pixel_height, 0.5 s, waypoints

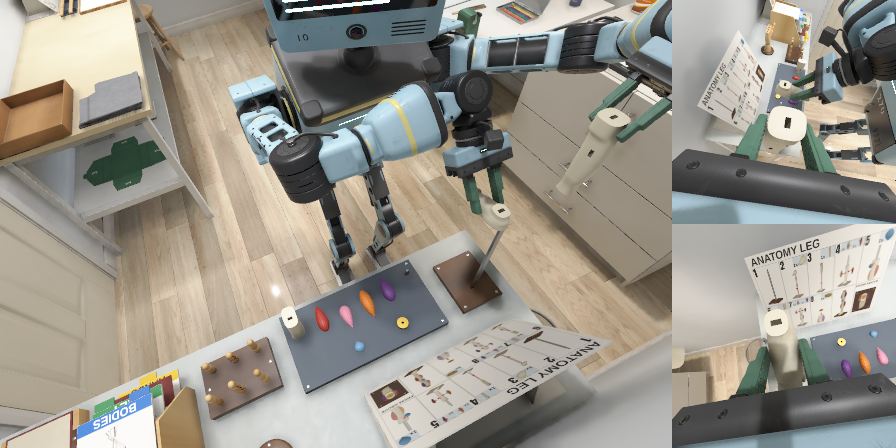R 232 559 416, 24 79 -57, -92 0 -39, 38. L 401 418 452, -69 66 -30, -40 0 92, 44. Base. Camera 907, -9 82 57, 99 11 0

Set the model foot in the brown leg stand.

R497200338500500500490 L611123490500500500490 B500500500
